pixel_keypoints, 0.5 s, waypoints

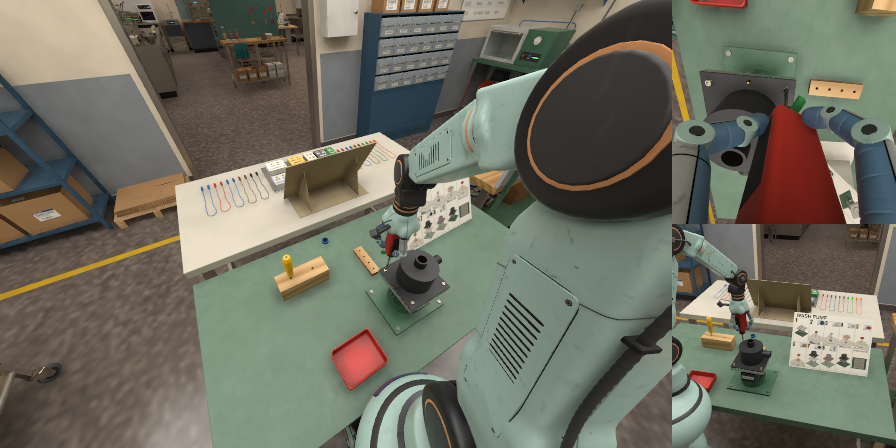R 165 66 643, 0 69 72, -8 -72 69, 36, tips 0 -23 143, 25 11 145, -25 11 145. Base. Camera 790, 0 -70 -72

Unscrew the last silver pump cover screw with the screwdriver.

R565487498558541506555524490t500534476i454477458m546477458 B500500500
